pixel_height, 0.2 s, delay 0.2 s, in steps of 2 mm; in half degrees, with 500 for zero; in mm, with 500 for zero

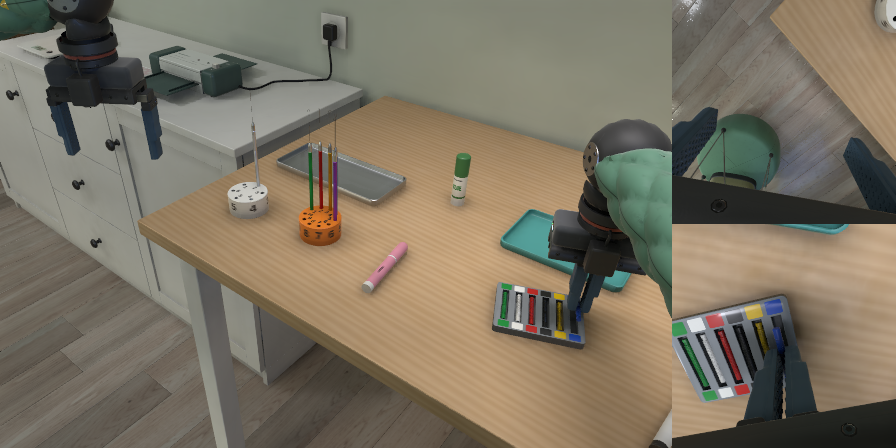R 320 495 547, 0 100 1, 95 1 -30, 5. L -310 348 701, 0 100 0, 99 0 -10, 110. Camera 1338, 0 56 83, 100 0 0

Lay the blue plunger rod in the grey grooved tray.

R575308413500500500495 L113146495500500500500
